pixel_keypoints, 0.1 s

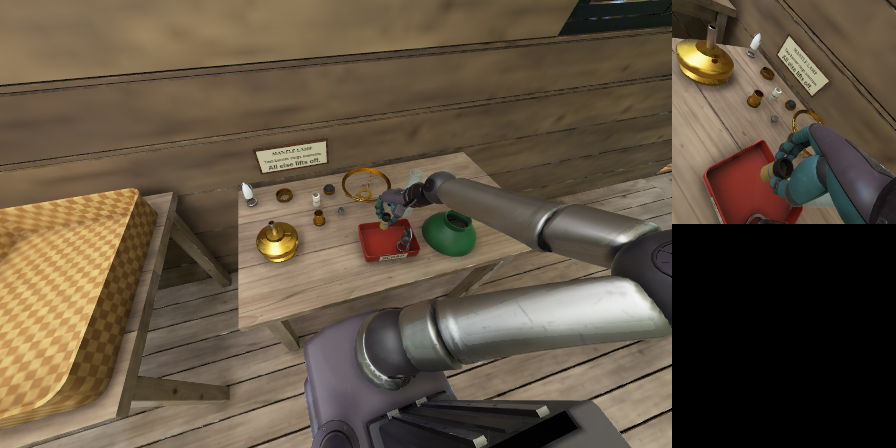R 165 -21 736, 0 62 79, -60 -63 49, 22, tips 15 27 124, 24 64 125, 6 64 126, -10 43 56, -22 42 51. Base. Head -17 52. Camera 730, 0 -62 -79

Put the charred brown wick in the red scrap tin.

R556452512552495516546488506t501512497i499494498m500493498r500500500l501500500 E500500
